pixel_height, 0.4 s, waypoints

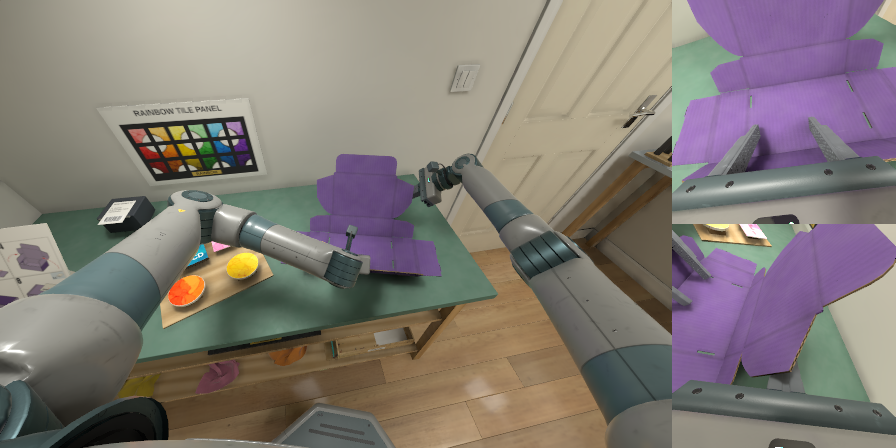R 207 568 664, -68 68 25, 12 -23 96, 0. L 33 633 460, 7 75 66, 99 0 -11, 90. Base. Head 9 46. Camera 652, 0 72 69, 100 0 0

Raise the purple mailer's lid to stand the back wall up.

R394205120478500502501 L345258011498501500501 B500500500 E499500
